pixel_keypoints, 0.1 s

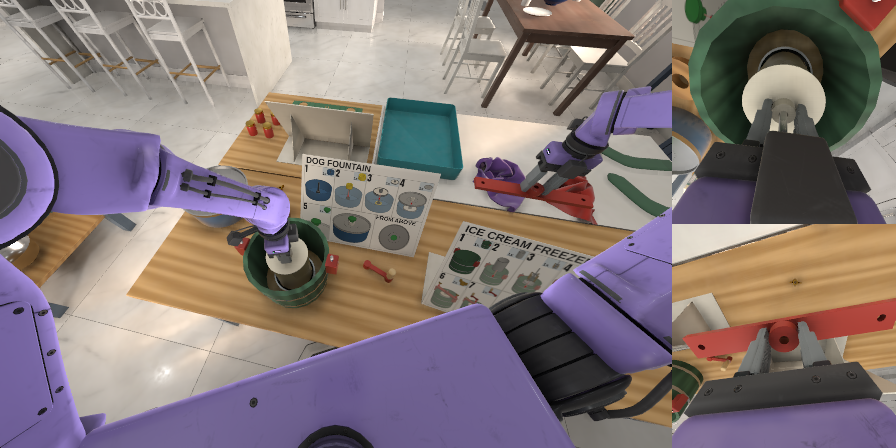R 538 -100 603, 0 54 84, 97 21 -13, 40. L -137 77 609, 0 53 85, 15 84 -53, 34. Base. Head -16 58. Camera 738, 0 -54 -84

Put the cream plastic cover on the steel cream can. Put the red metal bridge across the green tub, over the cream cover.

R735379468684434472705440474 L438506492448557488448524499 B500500500
